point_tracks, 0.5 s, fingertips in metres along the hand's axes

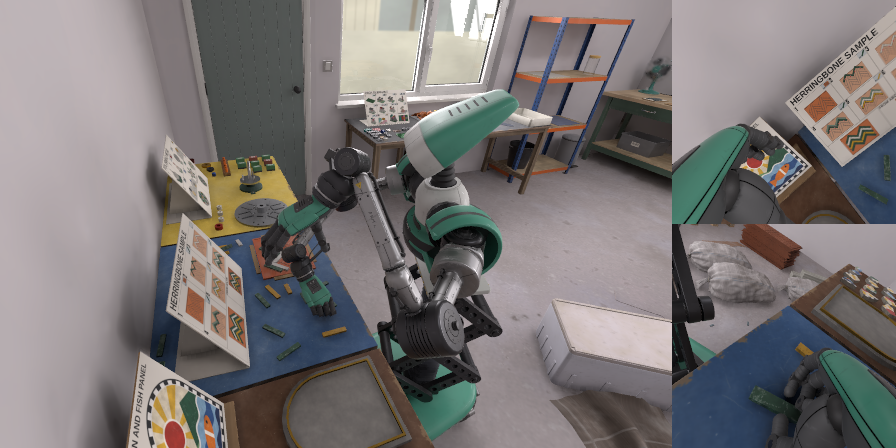R -32 280 1103, 14 76 64, 56 47 -68, 10, tips 18 29 106, 18 65 108, 6 43 74, -10 41 66, -21 39 59. L -81 55 706, -3 84 55, 98 -9 18, 96, tips 15 12 123, 21 -106 124, 4 -106 125, -13 -107 122, -28 -104 102. Base. Camera 837, 3 -84 -55
0: (319.0, 285.2, 1.026)
1: (322.6, 305.9, 1.113)
2: (327.6, 311.8, 1.093)
3 thumb: (0.018, 0.029, 0.106)
4 index: (0.018, 0.065, 0.108)
5 middle: (0.006, 0.043, 0.074)
6 ring: (-0.010, 0.041, 0.066)
7 little: (-0.021, 0.039, 0.059)
10: (294.3, 198.8, 0.641)
11: (323.7, 246.4, 0.717)
12: (268.1, 252.0, 0.696)
13 thumb: (0.015, 0.012, 0.123)
14 index: (0.021, -0.106, 0.124)
15 middle: (0.004, -0.106, 0.125)
16 ring: (-0.013, -0.107, 0.122)
17 little: (-0.028, -0.104, 0.102)
base: (0.000, 0.000, 0.000)

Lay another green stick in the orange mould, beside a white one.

0: (319.0, 284.9, 1.025)
1: (323.2, 306.3, 1.109)
2: (327.1, 310.9, 1.094)
3 thumb: (0.018, 0.034, 0.106)
4 index: (0.018, 0.059, 0.108)
10: (294.4, 198.8, 0.641)
11: (323.8, 246.4, 0.717)
12: (268.2, 252.0, 0.696)
